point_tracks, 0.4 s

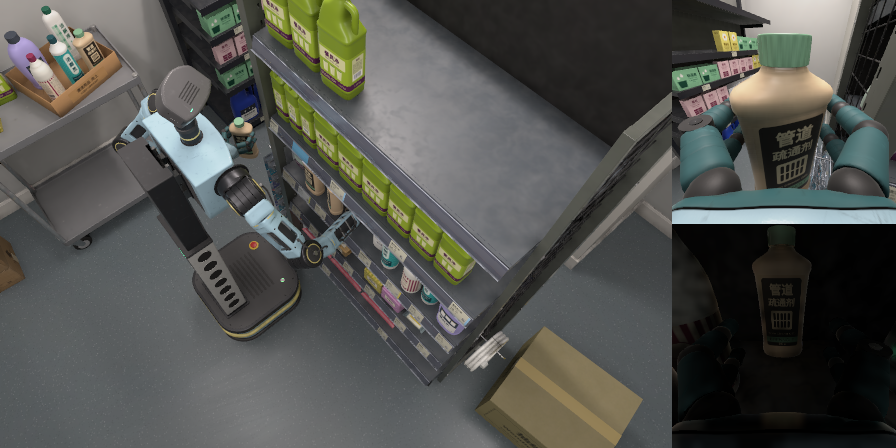R 246 -166 1855, 77 -57 29, 64 67 -39, 94, tips 19 -55 131, 19 55 131, -19 55 131, -19 -55 131. L -364 -357 1934, 51 -76 40, 86 44 -26, 79, tips 19 48 131, 19 -47 131, -19 -47 131, -19 47 131. Base. Camera 1655, -3 -48 -88
0: (376.8, 196.4, 1.820)
1: (390.3, 169.3, 1.877)
2: (411.1, 188.4, 1.833)
3: (0.019, -0.055, 0.131)
4: (0.019, 0.055, 0.131)
5: (-0.019, 0.055, 0.131)
6: (-0.019, -0.055, 0.131)
10: (223.7, 153.6, 1.887)
11: (252.3, 136.8, 1.921)
12: (231.9, 127.0, 1.947)
13: (0.019, 0.048, 0.131)
14: (0.019, -0.047, 0.131)
15: (-0.019, -0.047, 0.131)
16: (-0.019, 0.047, 0.131)
base: (0.000, 0.000, 0.000)

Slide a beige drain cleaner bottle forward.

0: (379.5, 195.2, 1.822)
1: (392.9, 168.2, 1.879)
2: (413.8, 187.3, 1.834)
10: (223.7, 153.5, 1.886)
11: (250.7, 136.0, 1.922)
12: (233.4, 127.6, 1.944)
13: (0.020, 0.021, 0.128)
14: (0.018, -0.008, 0.125)
15: (-0.020, -0.008, 0.125)
16: (-0.020, 0.010, 0.125)
